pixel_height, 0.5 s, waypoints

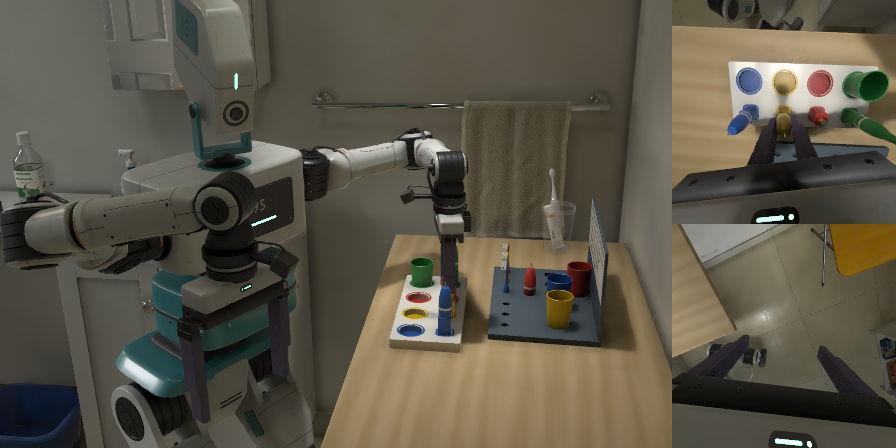R -143 566 915, 0 100 0, -67 0 -74, 128. L 209 721 1548, 0 100 0, 2 0 100, 26. Base. Camera 816, -1 35 94, 100 4 0

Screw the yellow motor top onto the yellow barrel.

R241387250 L446283095499620501495 B500500500
